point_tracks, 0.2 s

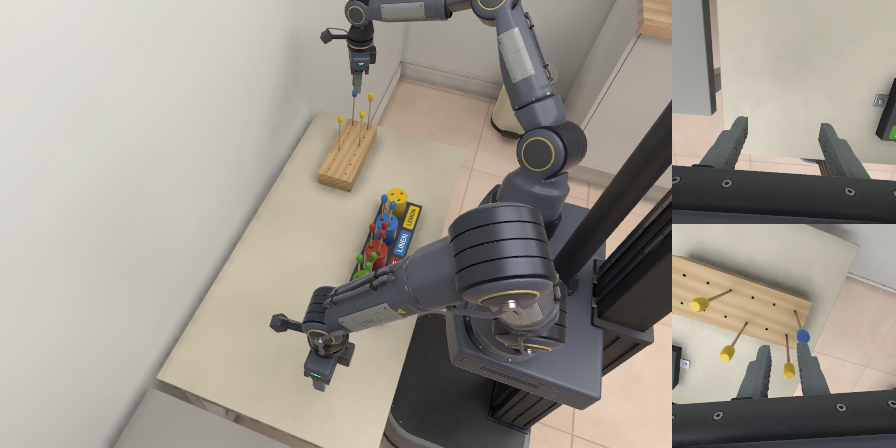R 58 -389 1302, -2 60 80, -5 -80 60, 25. L -16 272 889, -2 59 80, 35 -75 56, 70. Base. Camera 1023, 2 -60 -80
0: (358.2, 45.3, 1.206)
1: (356.3, 89.2, 1.288)
2: (355.1, 79.2, 1.315)
10: (327.1, 340.5, 0.793)
11: (334.8, 344.0, 0.914)
12: (317.9, 387.4, 0.864)
base: (0.000, 0.000, 0.000)

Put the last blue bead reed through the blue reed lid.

0: (356.0, 48.9, 1.239)
1: (354.4, 91.4, 1.322)
2: (353.0, 81.6, 1.349)
10: (327.1, 340.4, 0.793)
11: (334.9, 343.9, 0.914)
12: (318.0, 387.2, 0.864)
